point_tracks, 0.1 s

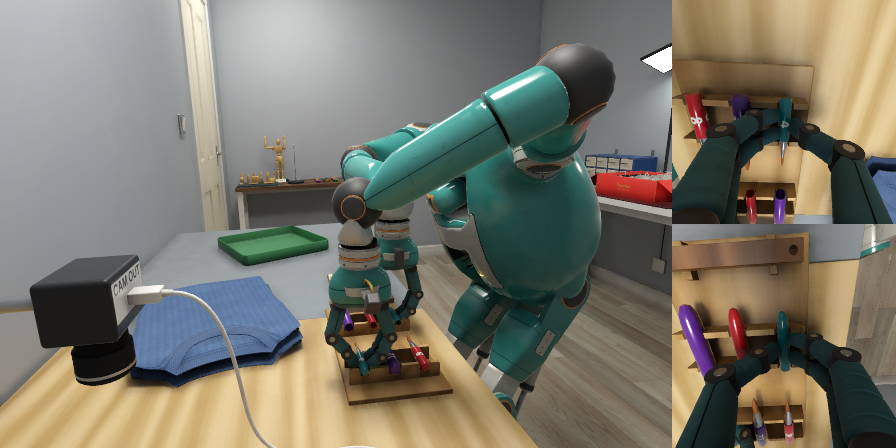R 109 164 767, 4 98 22, 99 -7 11, 6, tips 0 -12 145, 12 11 147, -12 12 147. L 39 201 617, 4 98 21, -99 6 -11, 6, tips 0 12 145, 12 -11 146, -12 -11 146. Base. Camera 365, -4 -98 -21
0: (392.5, 249.0, 0.741)
1: (386.5, 311.5, 0.765)
2: (400.1, 310.3, 0.768)
3: (0.000, -0.012, 0.145)
4: (0.012, 0.011, 0.147)
5: (-0.012, 0.012, 0.147)
10: (358.7, 280.9, 0.591)
11: (352.1, 357.4, 0.615)
12: (369.2, 355.7, 0.618)
13: (0.000, 0.012, 0.145)
14: (0.012, -0.011, 0.146)
15: (-0.012, -0.011, 0.146)
base: (0.000, 0.000, 0.000)

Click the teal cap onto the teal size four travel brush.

0: (391.5, 247.9, 0.747)
1: (388.2, 311.2, 0.765)
2: (398.6, 310.2, 0.767)
3: (0.000, 0.003, 0.138)
4: (0.012, -0.001, 0.141)
5: (-0.012, -0.001, 0.141)
10: (358.7, 280.2, 0.591)
11: (354.1, 356.6, 0.615)
12: (367.2, 355.3, 0.618)
13: (0.000, -0.007, 0.135)
14: (0.012, 0.003, 0.139)
15: (-0.012, 0.003, 0.139)
